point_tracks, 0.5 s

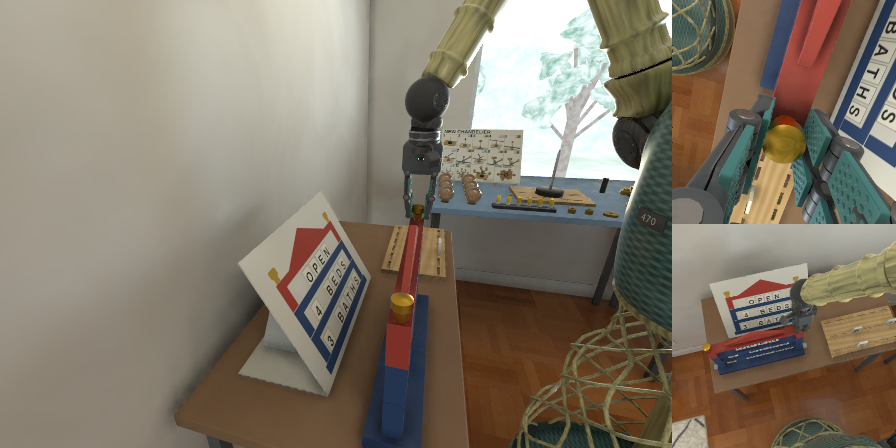R 189 -37 732, 2 92 39, -96 -9 27, 27. Camera 515, -2 -92 -39
0: (421.5, 154.2, 0.686)
1: (427.8, 207.5, 0.726)
2: (407.0, 206.0, 0.739)

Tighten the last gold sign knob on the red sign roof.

0: (421.7, 154.1, 0.686)
1: (428.6, 204.2, 0.745)
2: (406.1, 208.9, 0.721)
